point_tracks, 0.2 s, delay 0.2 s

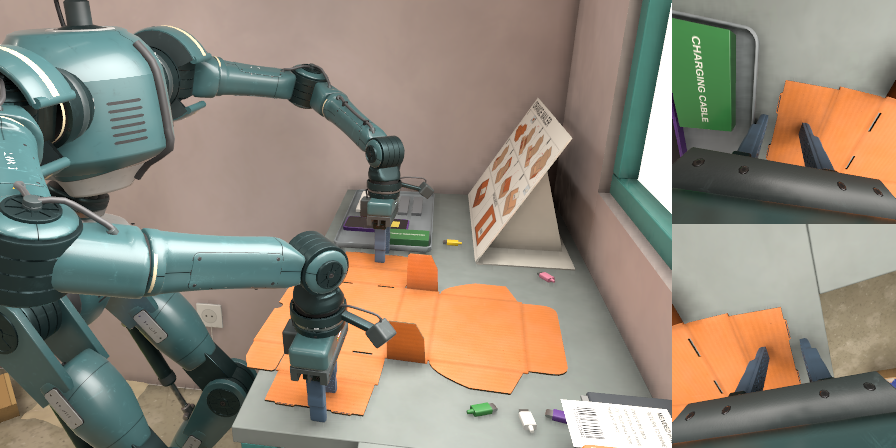R -16 231 777, 4 89 45, -24 44 -86, 44. L 95 58 1204, 0 95 31, -24 30 -92, 44. Base. Camera 519, -1 -93 -37
0: (318.4, 323.0, 0.723)
1: (328.9, 380.3, 0.804)
2: (316.4, 414.0, 0.749)
10: (382.8, 194.9, 1.168)
11: (378.6, 256.5, 1.175)
12: (383.8, 245.8, 1.234)
base: (0.000, 0.000, 0.000)

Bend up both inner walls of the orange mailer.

0: (320.4, 319.2, 0.736)
1: (330.5, 375.4, 0.818)
2: (318.4, 408.4, 0.763)
10: (380.8, 198.5, 1.158)
11: (376.3, 260.6, 1.164)
12: (381.6, 249.9, 1.223)
